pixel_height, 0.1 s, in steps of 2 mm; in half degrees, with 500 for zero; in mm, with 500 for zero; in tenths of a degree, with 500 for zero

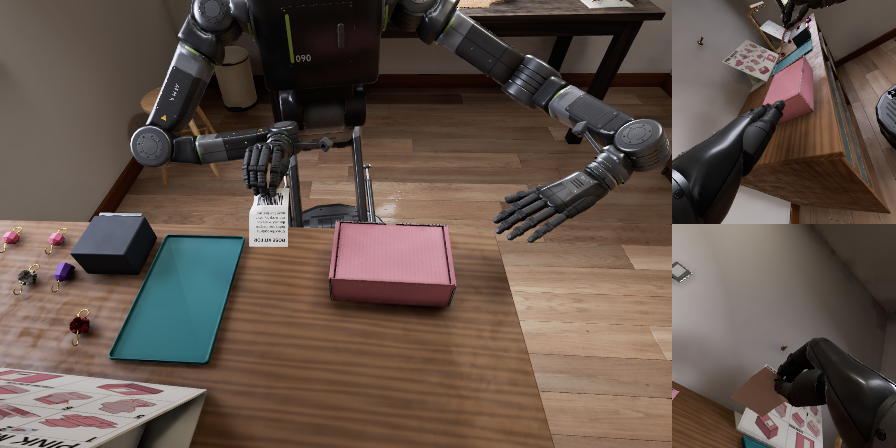R -147 497 544, -9 34 -93, -3 -94 -34, 0, tips 15 44 124, 22 54 125, 4 53 125, -12 49 121, -27 50 110. L 375 586 514, -20 98 -7, 93 21 31, 30, tips 56 -104 75, 27 -144 97, 5 -153 102, -18 -145 97, -40 -123 85. Base. Camera 1454, -3 74 67, 100 4 0

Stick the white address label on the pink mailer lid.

R306197477500499500501t502519492i498487494m501492496r500500500l500501500 L533226433500500500499t500499500i500500500m500500500r500500500l500500500 B500500500
